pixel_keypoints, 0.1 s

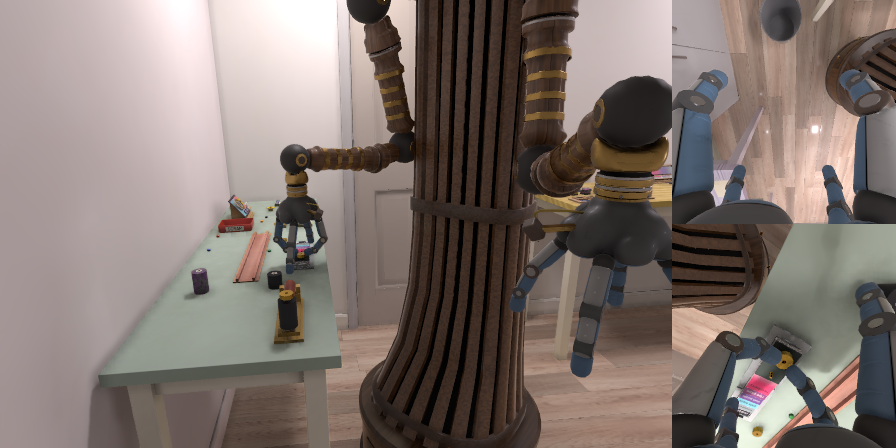R -103 91 1193, 4 96 27, -99 -1 17, 17, tips 0 -18 163, 126 0 172, -1 18 163, -126 0 171. L 365 139 553, 4 96 28, -74 -16 65, 195, tips 0 110 179, 110 0 179, 0 -110 179, -110 0 179. Base. Camera 445, -4 -96 -27

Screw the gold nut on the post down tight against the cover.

R462486500470543504460545496i500500500m500500500r500500500 L775526500681615500861691500 B500500500
